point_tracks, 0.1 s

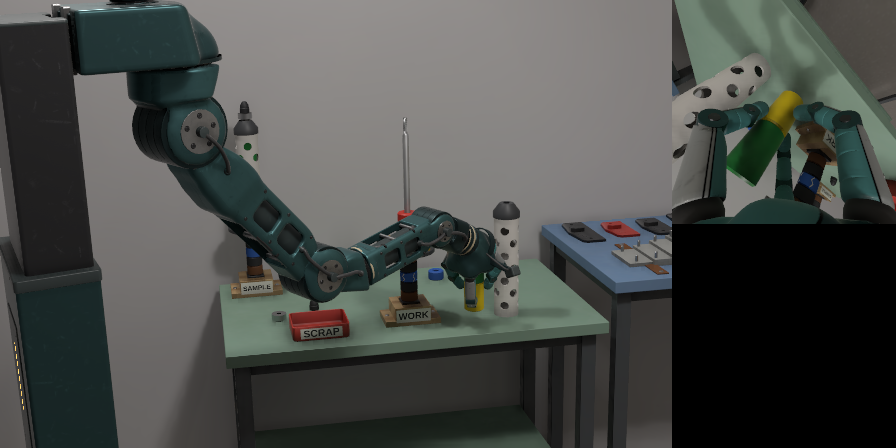R 265 126 1968, 14 63 76, -92 37 -14, 37, tips 0 -29 152, 19 11 150, -25 14 152. Base. Camera 721, -4 -96 -26
0: (469.5, 250.1, 1.877)
1: (485.4, 282.7, 1.972)
2: (459.1, 293.9, 1.964)
3: (0.000, -0.029, 0.152)
4: (0.019, 0.011, 0.150)
5: (-0.025, 0.014, 0.152)
base: (0.000, 0.000, 0.000)

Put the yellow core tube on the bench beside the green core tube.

0: (468.8, 260.6, 1.883)
1: (481.5, 293.9, 1.976)
2: (462.1, 302.2, 1.971)
3: (0.000, -0.024, 0.151)
5: (-0.018, 0.009, 0.149)
